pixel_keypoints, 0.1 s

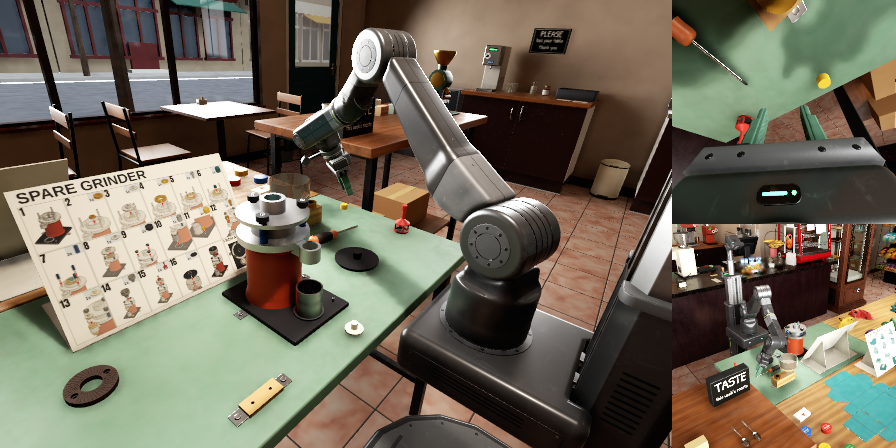R 35 -116 1193, 35 79 51, -29 -42 86, 46. Base. Camera 515, 5 -90 -43

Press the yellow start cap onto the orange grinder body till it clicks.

R494397551510448545507439544 B500500500
